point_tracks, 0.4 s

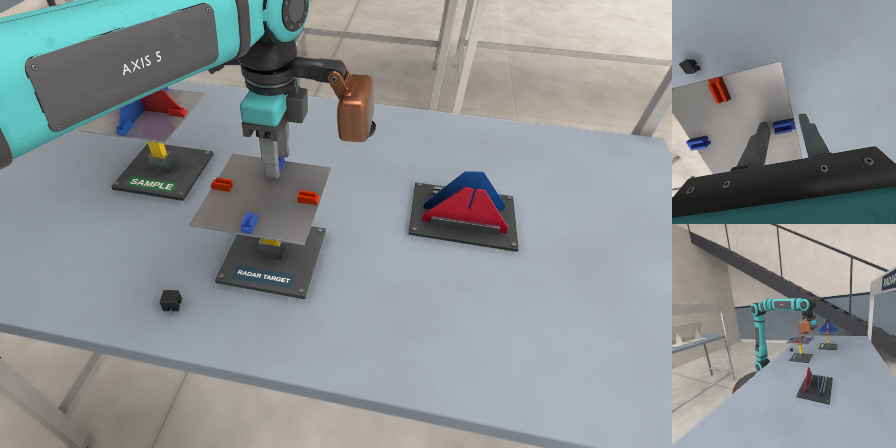R -87 -96 654, -3 69 72, 20 -70 68, 41. Base. Camera 557, 1 -69 -72
0: (269.9, 83.4, 0.567)
1: (269.7, 171.0, 0.633)
2: (282.0, 146.1, 0.675)
base: (0.000, 0.000, 0.000)

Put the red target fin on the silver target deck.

0: (270.5, 72.4, 0.556)
1: (270.2, 162.7, 0.622)
2: (282.6, 137.9, 0.664)
